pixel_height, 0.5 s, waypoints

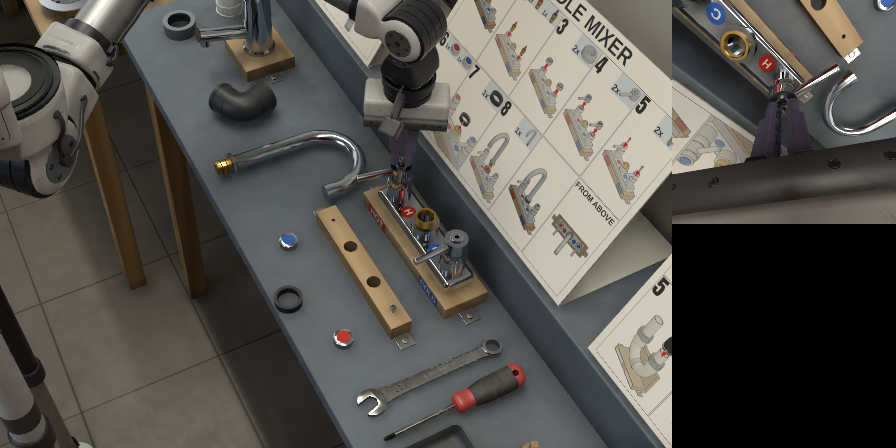R 95 979 932, -1 100 0, -100 -1 8, 8. Base. Camera 1108, 0 77 64, 100 0 0

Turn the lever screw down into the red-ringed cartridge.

R401154130500626500492 B500500500
